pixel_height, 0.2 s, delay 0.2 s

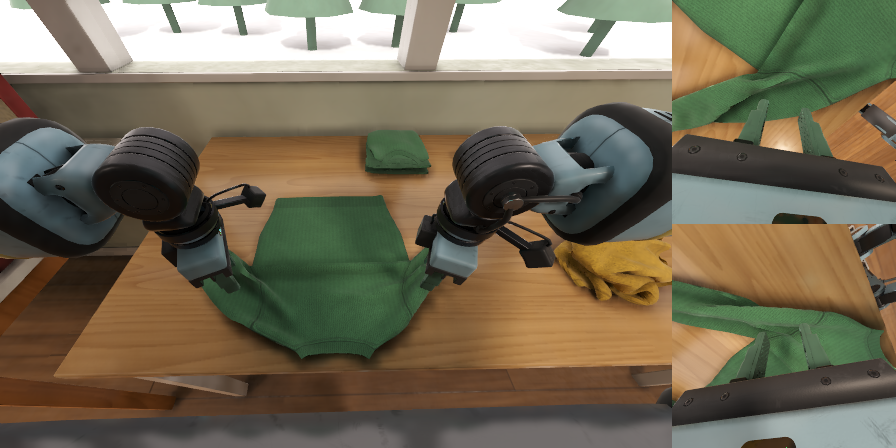R 163 349 189, 0 100 1, -38 1 -92, 40. L -182 347 183, 0 100 0, 42 0 -91, 39. Base. Head -1 50. Camera 423, 0 76 65, 100 0 0

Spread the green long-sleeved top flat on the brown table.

R408295074499466500500 L250298075500534500500
